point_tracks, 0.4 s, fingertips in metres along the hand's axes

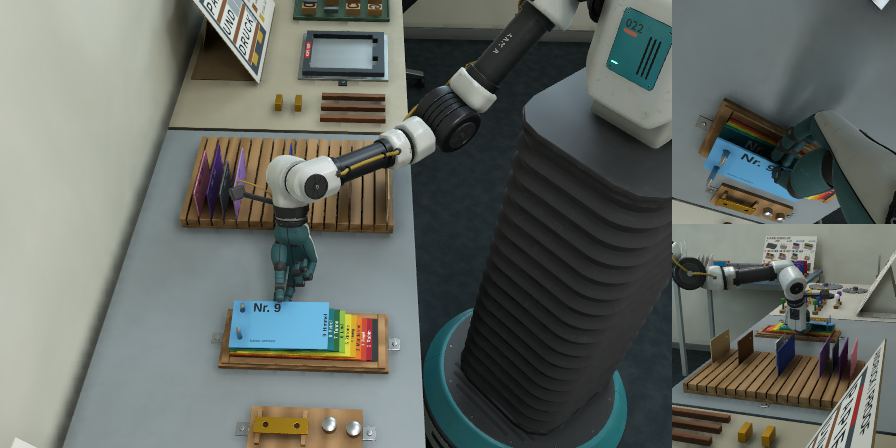R -101 134 1216, -10 93 -35, 14 36 92, 4, tips 14 37 124, 24 55 125, 7 57 125, -10 43 56, -22 42 51. Base. Camera 1853, 0 -68 -74
0: (287.9, 234.7, 1.259)
1: (278.5, 294.2, 1.205)
2: (281.3, 297.7, 1.228)
3 thumb: (0.014, 0.037, 0.124)
4 index: (0.024, 0.055, 0.125)
5 middle: (0.007, 0.057, 0.125)
6 ring: (-0.010, 0.043, 0.056)
7 little: (-0.022, 0.042, 0.051)
base: (0.000, 0.000, 0.000)

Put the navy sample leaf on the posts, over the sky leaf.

0: (285.1, 224.9, 1.221)
1: (278.8, 290.5, 1.208)
2: (281.8, 289.2, 1.235)
3 thumb: (0.014, 0.036, 0.124)
4 index: (0.024, 0.058, 0.125)
5 middle: (0.007, 0.058, 0.125)
6 ring: (-0.010, 0.043, 0.057)
7 little: (-0.022, 0.042, 0.050)
